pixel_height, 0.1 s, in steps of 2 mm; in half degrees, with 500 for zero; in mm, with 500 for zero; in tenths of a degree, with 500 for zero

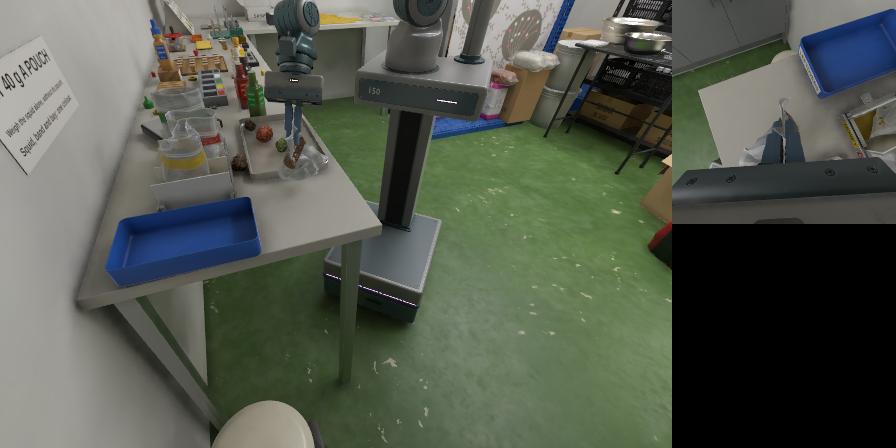R -87 282 579, -6 85 -52, -100 -8 -2, 3. Base. Camera 1236, 0 66 75, 100 0 0

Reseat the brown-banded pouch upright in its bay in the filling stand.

R295141475515488508501 B500500500
